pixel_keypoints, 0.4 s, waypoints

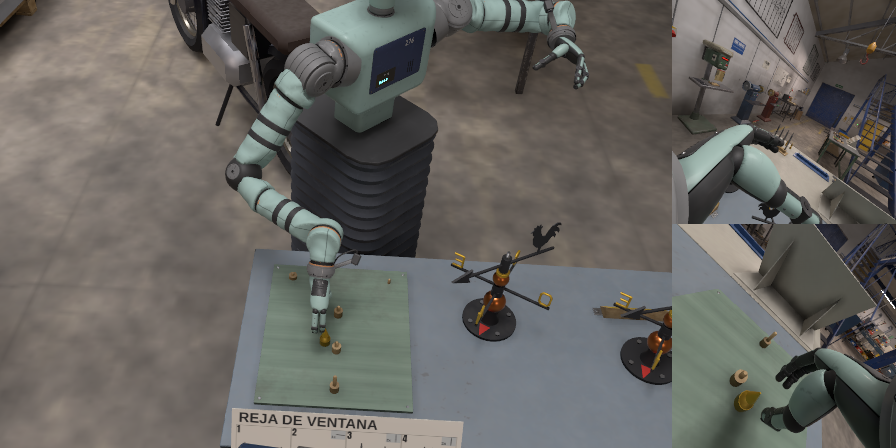R -36 228 1633, -4 73 68, -17 67 -72, 35, tips 13 16 104, 20 63 105, 5 64 105. L 498 -338 1562, -62 71 -34, -76 -44 47, 81, tips 13 10 103, 18 -89 104, 3 -89 105. Base. Camera 2124, 4 -73 -68

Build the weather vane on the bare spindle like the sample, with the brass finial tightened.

R489605511t500500500i500499500m500500500 L745227500698265500739287500 B500500500
